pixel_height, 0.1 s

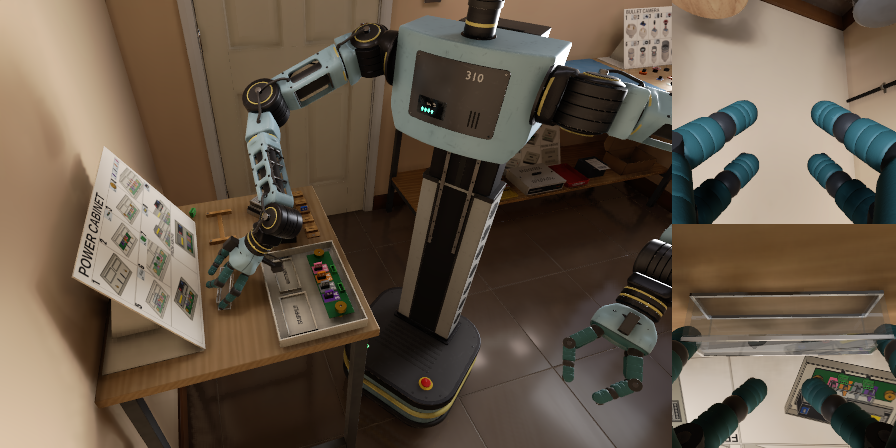R -251 694 631, -68 73 -8, 12 0 -99, 99, tips 18 -55 131, 19 60 131, -19 19 130, -19 -19 130. L 395 582 326, -56 64 -53, 68 0 -73, 30, tips 19 23 131, 19 -23 131, -19 -24 131, -19 23 131. Base. Camera 733, 1 64 77, 100 -2 0

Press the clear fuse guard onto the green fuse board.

R220274054500498500485t500533499i500447496m500488497r500511497 L584383151500500500499t500500500i500500500m500500500r500500500 B500500500
